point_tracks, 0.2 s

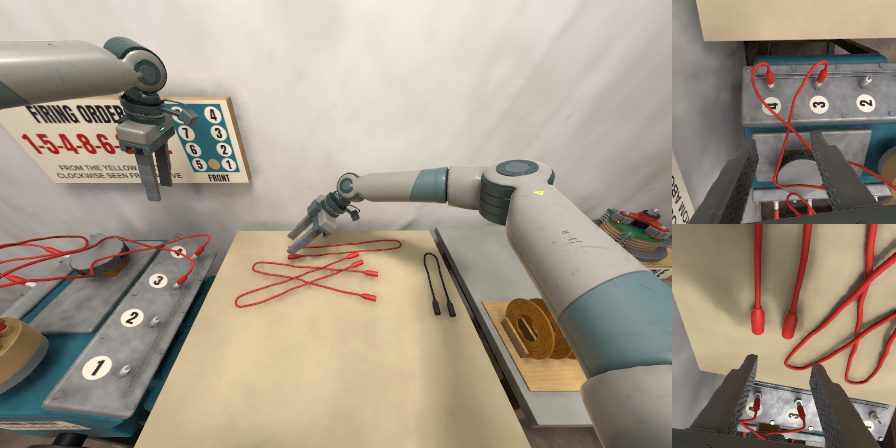R -135 58 710, -70 60 39, 13 64 -76, 56. L -431 -88 561, -29 76 59, 13 64 -76, 56. Base. Head 0 40. Camera 575, 0 -76 -65
0: (317.4, 218.4, 0.663)
1: (291.7, 233.5, 0.739)
2: (291.3, 250.8, 0.681)
10: (150.0, 139.8, 0.490)
11: (151.9, 195.8, 0.532)
12: (165.9, 179.6, 0.590)
base: (0.000, 0.000, 0.000)
head: (-0.001, 0.700)

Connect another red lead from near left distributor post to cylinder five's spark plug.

0: (316.2, 223.9, 0.673)
1: (291.6, 241.9, 0.739)
2: (291.4, 252.2, 0.705)
10: (150.1, 139.8, 0.490)
11: (152.0, 195.8, 0.532)
12: (165.9, 179.6, 0.590)
head: (0.000, 0.699)
